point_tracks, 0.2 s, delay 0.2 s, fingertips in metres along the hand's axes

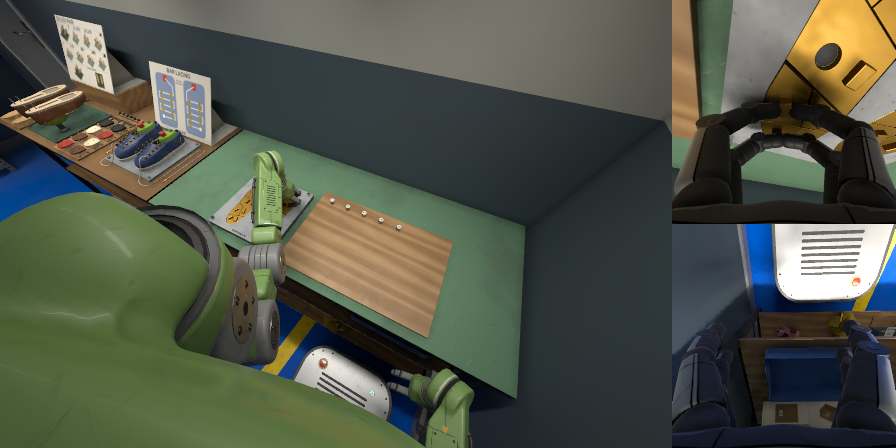R 240 507 681, 0 58 81, -89 -37 26, 126, tips 18 -74 147, 18 74 147, -18 74 147, -18 -74 147. L -191 -89 910, 4 33 94, -100 -4 6, 7, tips 18 12 130, 18 -10 131, -18 -6 129, -18 5 129. Base. Head 27 54. Camera 1534, 0 -58 -81
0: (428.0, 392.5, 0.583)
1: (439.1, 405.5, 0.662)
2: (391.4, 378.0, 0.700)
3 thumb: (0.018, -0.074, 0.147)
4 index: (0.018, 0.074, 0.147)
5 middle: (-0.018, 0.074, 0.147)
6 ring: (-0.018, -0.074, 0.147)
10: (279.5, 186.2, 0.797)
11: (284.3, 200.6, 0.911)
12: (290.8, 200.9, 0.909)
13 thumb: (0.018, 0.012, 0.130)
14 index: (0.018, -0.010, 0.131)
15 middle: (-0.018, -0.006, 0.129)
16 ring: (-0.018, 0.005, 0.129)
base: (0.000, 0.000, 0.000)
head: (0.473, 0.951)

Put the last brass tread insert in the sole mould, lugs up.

0: (428.0, 392.6, 0.583)
1: (439.1, 405.6, 0.662)
2: (391.4, 378.0, 0.700)
10: (279.5, 186.3, 0.797)
11: (282.9, 200.7, 0.911)
12: (292.3, 201.0, 0.909)
13 thumb: (0.018, 0.019, 0.131)
14 index: (0.018, -0.017, 0.131)
15 middle: (-0.018, -0.014, 0.130)
16 ring: (-0.018, 0.013, 0.130)
